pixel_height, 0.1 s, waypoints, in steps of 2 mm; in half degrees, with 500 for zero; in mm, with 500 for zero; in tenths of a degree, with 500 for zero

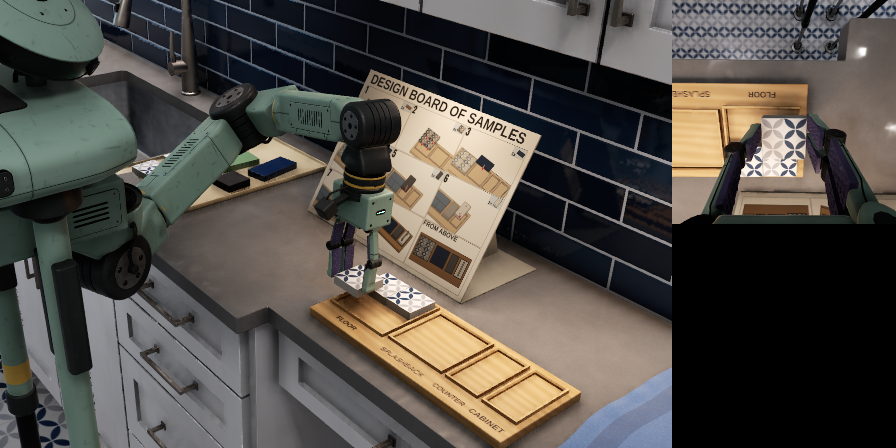R 47 691 1175, -6 100 -4, -64 0 77, 55. Base. Camera 1681, 1 46 89, 100 -3 0

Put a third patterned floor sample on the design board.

R356279489500500499490 B500500500
